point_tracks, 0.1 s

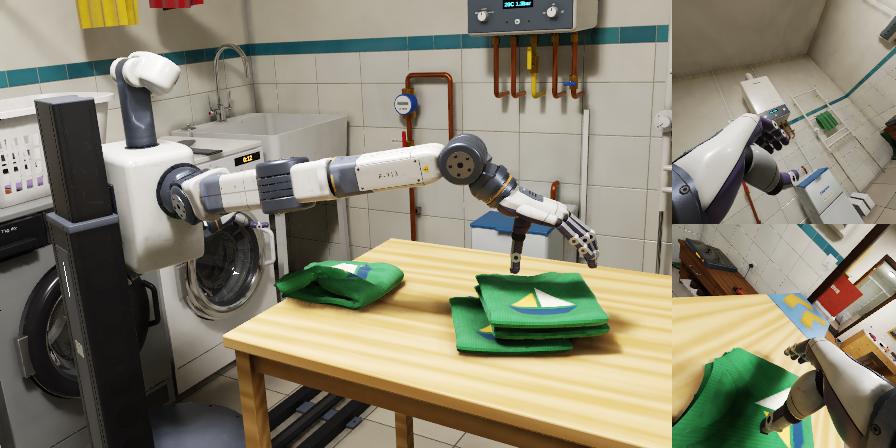R 348 61 1143, 23 94 24, 94 -16 -31, 96, tips 15 -12 123, 21 105 124, 4 106 125, -12 106 122, -28 105 102. L -201 -25 2082, 90 26 35, -33 93 16, 40, tips 15 -19 124, 21 -75 125, 4 -74 125, -13 -75 121, -27 -77 109. Base. Camera 1314, -7 -96 -28
0: (538.6, 189.8, 1.115)
1: (514.4, 265.8, 1.161)
2: (588.7, 255.8, 1.125)
3: (0.015, -0.012, 0.123)
4: (0.021, 0.105, 0.124)
5: (0.004, 0.106, 0.125)
6: (-0.012, 0.106, 0.122)
7: (-0.028, 0.105, 0.102)
10: (227.4, 203.3, 2.040)
11: (263.1, 224.0, 2.087)
12: (269.6, 204.9, 2.077)
13: (0.015, -0.019, 0.124)
14: (0.021, -0.075, 0.125)
15: (0.004, -0.074, 0.125)
16: (-0.013, -0.075, 0.121)
17: (-0.027, -0.077, 0.109)
base: (0.000, 0.000, 0.000)

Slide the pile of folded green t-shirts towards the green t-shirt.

0: (545.8, 190.4, 1.113)
1: (522.2, 266.7, 1.159)
2: (596.8, 255.7, 1.124)
5: (0.004, 0.106, 0.126)
10: (227.4, 203.2, 2.040)
11: (263.1, 224.0, 2.087)
12: (269.6, 204.8, 2.077)
14: (0.021, -0.074, 0.125)
15: (0.004, -0.075, 0.125)
17: (-0.028, -0.076, 0.109)
